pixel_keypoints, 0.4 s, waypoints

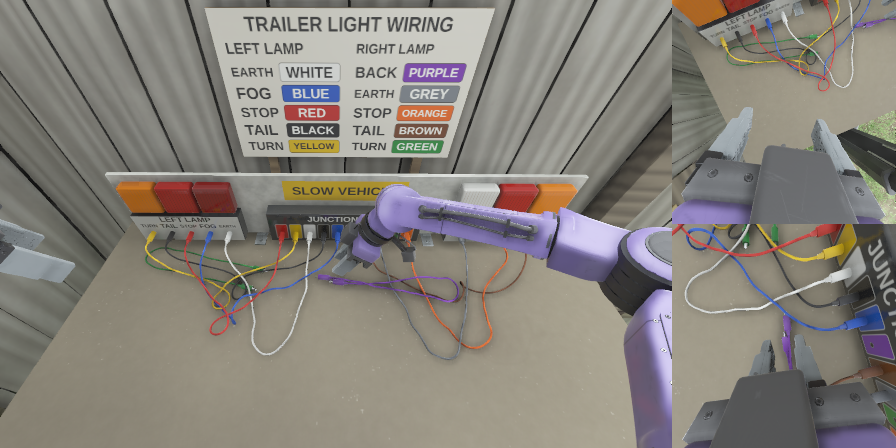R 11 88 665, -48 56 67, 13 -71 69, 29. L -403 43 404, 20 41 89, 83 40 -38, 80. Base. Head 0 46. Camera 625, 0 -69 -72

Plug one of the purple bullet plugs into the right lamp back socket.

R520515536491570528492544527 L109490500225570500191522500 B500500500
